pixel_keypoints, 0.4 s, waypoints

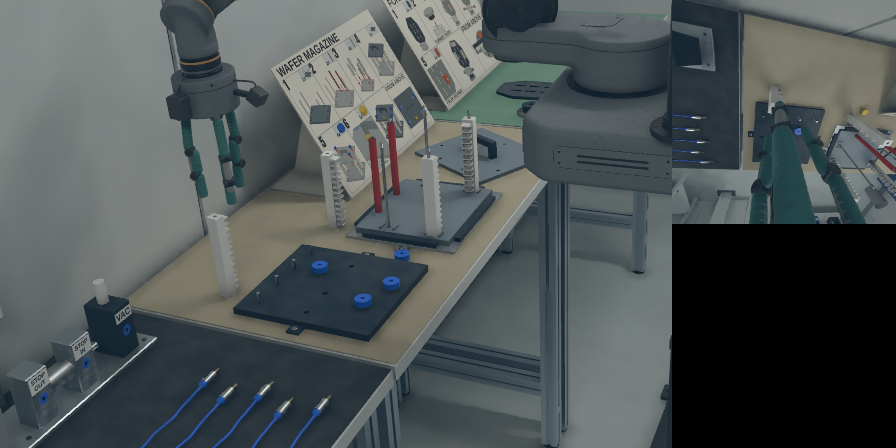R -183 -59 1630, 12 89 45, -39 -37 84, 57. Base. Camera 841, -10 -89 -45

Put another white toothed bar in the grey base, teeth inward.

R367363503386478504373452504 B500501500
